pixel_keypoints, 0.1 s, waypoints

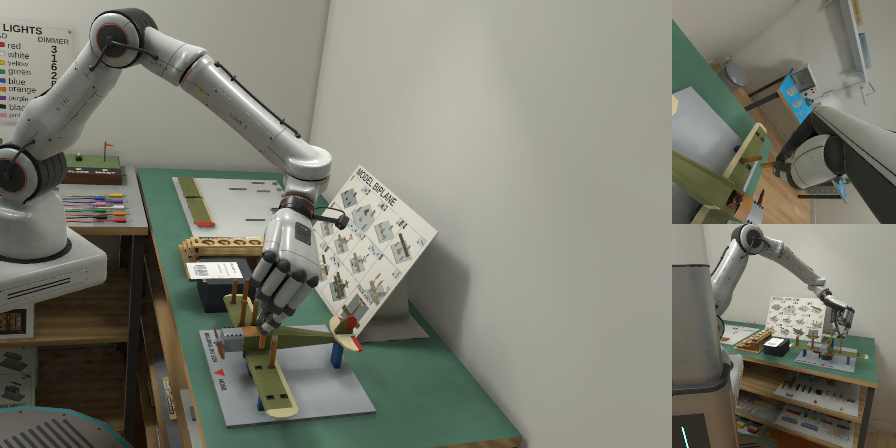R -122 169 1210, -51 85 11, 34 32 -88, 0, tips 22 57 176, 23 77 179, 9 64 89, -14 61 79, -31 60 72. Base. Camera 793, 16 -91 -38

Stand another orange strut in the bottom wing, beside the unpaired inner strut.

R461579508425660507428669507t503517494i503482493m500500500r500500500l501500501 B500500501
